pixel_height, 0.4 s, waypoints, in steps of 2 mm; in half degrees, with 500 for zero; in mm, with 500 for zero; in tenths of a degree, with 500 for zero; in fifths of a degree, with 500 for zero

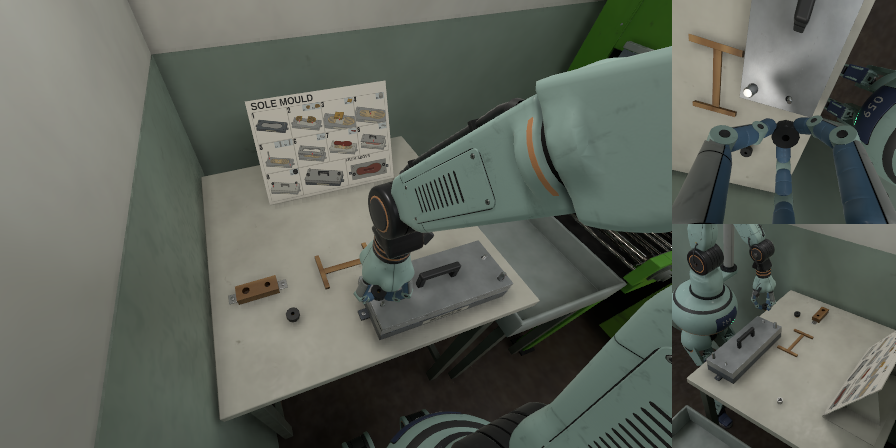R 84 535 281, -2 100 4, 9 4 -100, 23, tips 0 -19 146, 18 11 146, -17 9 146. Base. Head -19 50. Camera 1526, 0 76 65, 100 0 0

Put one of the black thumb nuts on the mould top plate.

R380293491497500497485t500516492i479487488m521489488 B500500500
